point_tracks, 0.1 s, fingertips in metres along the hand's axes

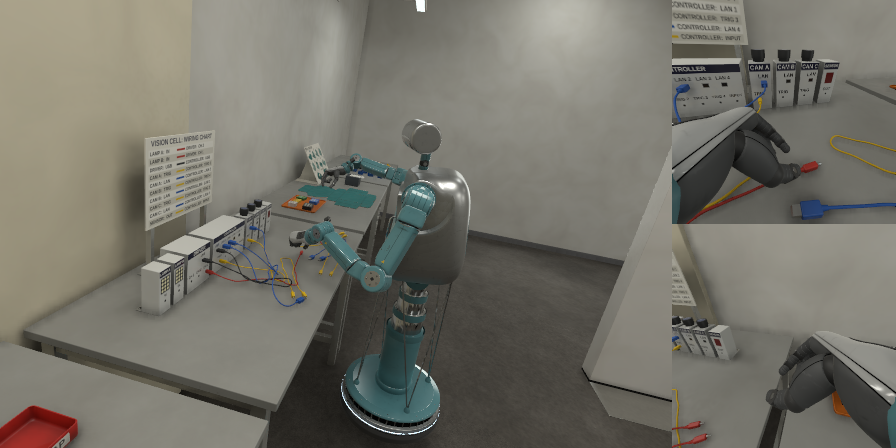R -47 -210 2158, -31 87 -38, -94 -23 24, 16, tips 15 25 124, 15 69 125, 6 43 74. L -152 94 1702, -1 50 86, 98 18 -9, 11, tips 15 -28 124, 15 -65 126, 7 -43 74. Base. Camera 694, 14 -94 -31
0: (333.2, 166.1, 2.203)
1: (329.4, 184.9, 2.154)
2: (323.2, 183.5, 2.162)
3 thumb: (0.015, 0.025, 0.124)
4 index: (0.015, 0.069, 0.125)
5 middle: (0.006, 0.043, 0.074)
10: (297.5, 231.5, 1.599)
11: (303.0, 245.8, 1.701)
12: (295.8, 244.4, 1.704)
13 thumb: (0.015, -0.028, 0.124)
14 index: (0.015, -0.065, 0.126)
15 middle: (0.007, -0.043, 0.074)
base: (0.000, 0.000, 0.000)

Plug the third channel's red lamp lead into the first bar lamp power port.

0: (332.0, 165.3, 2.183)
1: (330.8, 184.6, 2.133)
2: (324.2, 183.4, 2.136)
4 index: (0.015, 0.068, 0.125)
10: (297.4, 231.5, 1.599)
11: (303.0, 245.8, 1.701)
12: (295.7, 244.4, 1.704)
13 thumb: (0.015, -0.028, 0.125)
14 index: (0.015, -0.066, 0.126)
